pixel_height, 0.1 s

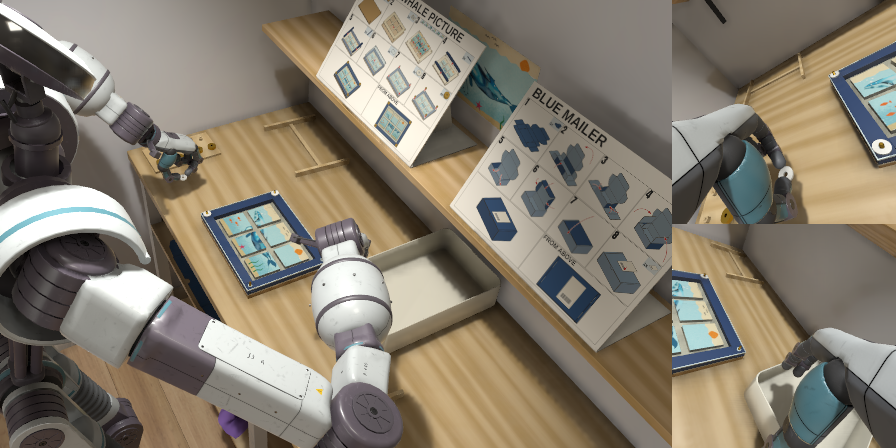R 88 1207 1118, -1 100 0, 41 0 91, 110, tips 22 -7 153, 34 123 155, 9 123 155. L -362 1269 1529, -1 100 1, -72 0 -69, 5, tips 24 -39 133, 27 -73 135, 9 -55 81. Base. Camera 1342, 4 68 73, 100 -5 0

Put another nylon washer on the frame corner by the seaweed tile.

R345274135500500500499t500500500i500500500m500500500 L191187077499518499495t500496498i501504498m500500500 B500500500
